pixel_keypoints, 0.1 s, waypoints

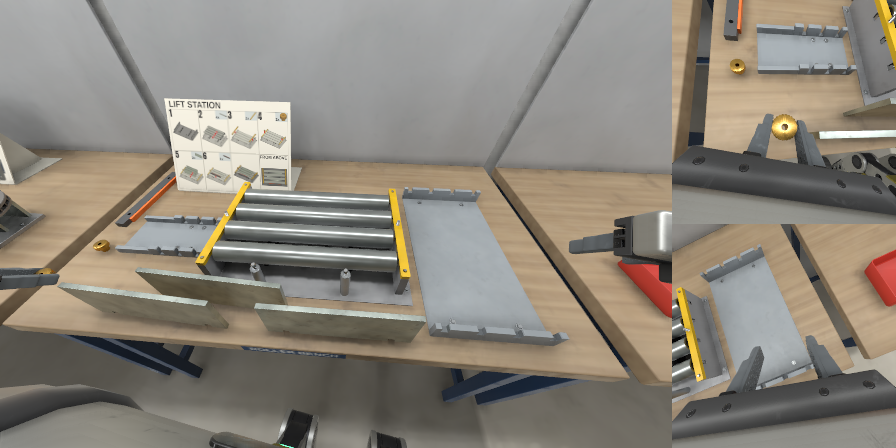R 406 42 337, 15 20 97, 96 20 -19, 60. L -580 104 441, 19 16 97, 94 24 -23, 31. Base. Head 11 46. Camera 502, 0 -70 -72

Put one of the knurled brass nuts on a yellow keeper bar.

R875526503736532502798549503 L122545429231548456224544441 B500500500
